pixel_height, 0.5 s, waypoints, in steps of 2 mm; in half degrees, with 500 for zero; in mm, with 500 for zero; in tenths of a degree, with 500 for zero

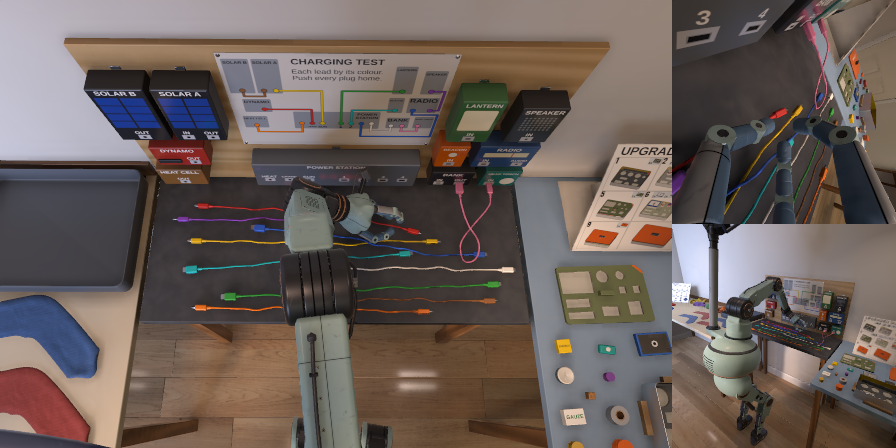R 143 1052 403, 81 59 2, 31 -39 -86, 25, tips 0 -21 146, 17 10 146, -18 10 146. Base. Camera 1877, 1 94 35, 100 -1 0

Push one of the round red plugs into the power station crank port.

R393224403500516499500i500500500m500500500 B500500500
